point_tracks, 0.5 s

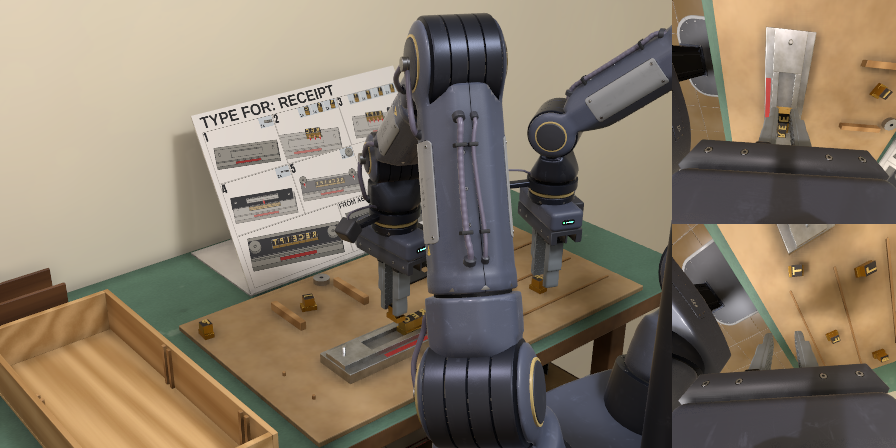R 303 71 1468, 2 90 43, -25 -41 87, 29. L 82 111 1426, 2 90 43, -61 -33 72, 15. Base. Camera 803, -2 -90 -43
0: (549.9, 196.1, 1.416)
1: (551.2, 279.4, 1.446)
2: (536.6, 264.0, 1.489)
10: (393.5, 225.2, 1.374)
11: (385.0, 297.0, 1.439)
12: (401.2, 306.7, 1.413)
base: (0.000, 0.000, 0.000)

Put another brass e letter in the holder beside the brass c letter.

0: (550.0, 196.1, 1.416)
1: (551.3, 279.4, 1.446)
2: (536.6, 264.0, 1.489)
10: (394.1, 241.0, 1.386)
11: (387.3, 312.5, 1.448)
12: (400.1, 320.4, 1.428)
